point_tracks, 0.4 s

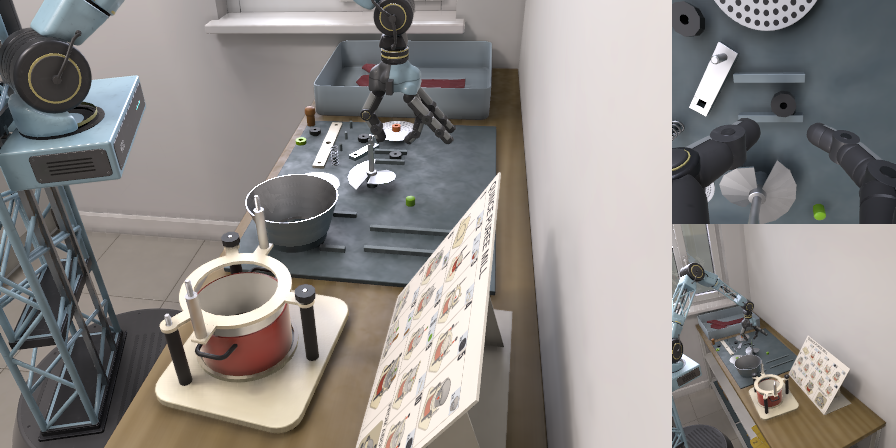R 137 -208 1417, 6 83 56, 96 10 -25, 42, tips 0 -34 176, 30 123 159, 0 32 178, -30 125 157. Base. Camera 711, -7 -83 -56
0: (393.9, 83.6, 1.350)
1: (380.9, 132.2, 1.424)
2: (407.4, 134.0, 1.409)
3: (0.000, -0.034, 0.176)
4: (0.030, 0.123, 0.159)
5: (0.000, 0.032, 0.178)
6: (-0.030, 0.125, 0.157)
base: (0.000, 0.000, 0.000)

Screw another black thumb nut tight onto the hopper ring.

0: (395.5, 89.7, 1.364)
1: (382.7, 137.5, 1.439)
2: (409.0, 139.0, 1.424)
4: (0.030, 0.125, 0.157)
5: (0.000, 0.031, 0.178)
6: (-0.030, 0.124, 0.158)
